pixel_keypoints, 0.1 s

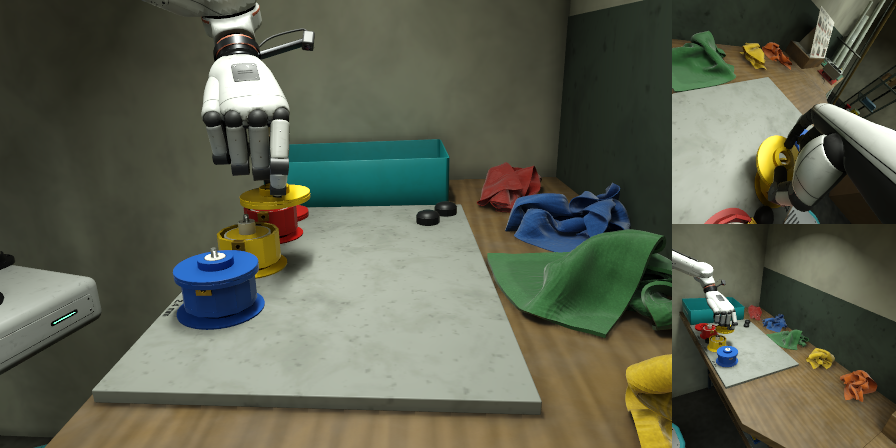R -87 -42 732, 7 95 30, 24 28 -93, 21, tips 24 37 155, 24 95 156, 9 64 89, -14 60 80, -31 59 73. Base. Camera 1095, -5 -95 -30

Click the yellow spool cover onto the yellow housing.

R403333497412460488414467507t501506498i501495498m500499500r500500500l501500500 B500500500
